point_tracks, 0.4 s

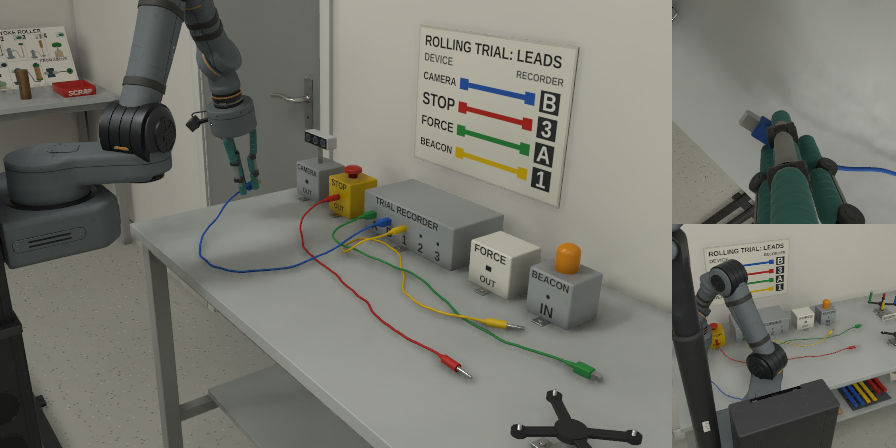R -202 -88 1630, 13 85 52, 60 35 -72, 21. Base. Camera 604, 0 -93 -37
0: (235.1, 135.6, 1.568)
1: (241.1, 181.1, 1.645)
2: (250.4, 186.7, 1.615)
base: (0.000, 0.000, 0.000)

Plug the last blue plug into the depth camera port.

0: (267.6, 131.5, 1.642)
1: (270.9, 178.0, 1.707)
2: (275.8, 182.2, 1.682)
